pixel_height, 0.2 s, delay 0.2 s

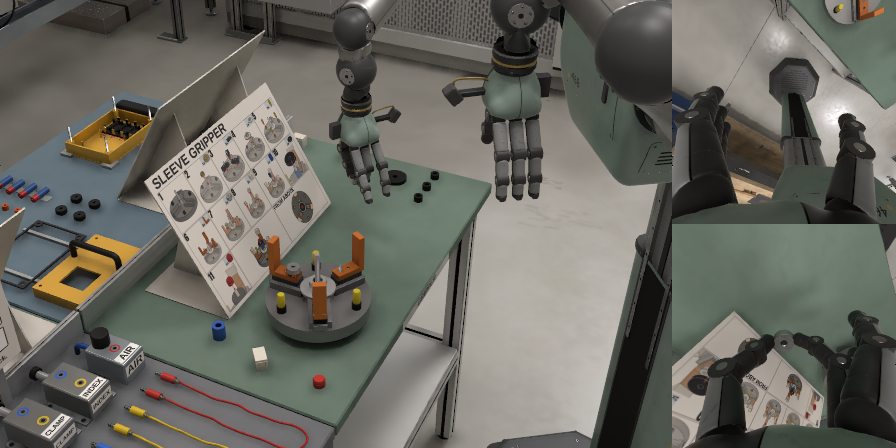R 33 980 1523, 0 100 -1, 50 -1 -86, 19, tips 0 -20 144, 23 77 145, 0 17 146, -23 86 142. L 233 679 1091, 0 100 0, -14 0 99, 126, tips 0 76 145, 23 -74 147, 0 -74 147, -23 -74 147. Base. Camera 1119, 0 59 81, 100 1 0

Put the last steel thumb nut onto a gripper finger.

R348187175500472499485t500510497i500500500m500484494r500502498 L501160439500500500500 B500500500
